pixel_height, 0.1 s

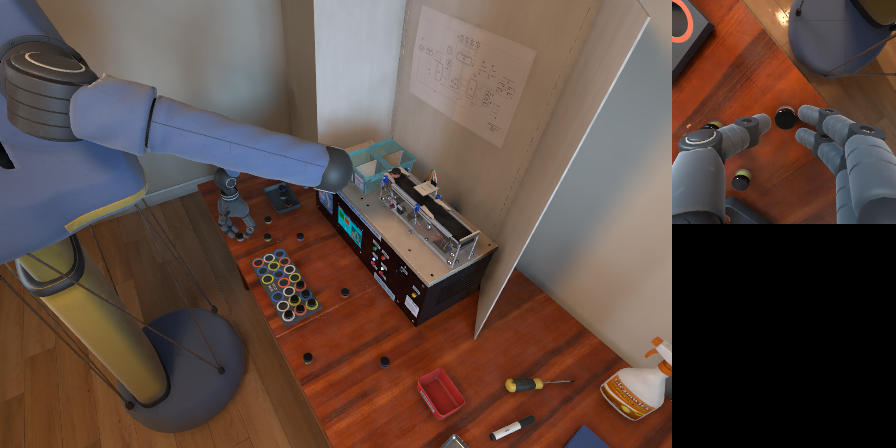R -360 1039 992, 0 100 1, -96 0 27, 31, tips 0 -27 176, 15 26 178, -15 26 178. Base. Camera 1077, 0 71 71, 100 -1 0

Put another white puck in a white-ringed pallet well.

R239233030500500500499t500500500i500500500m500499500 B500500500
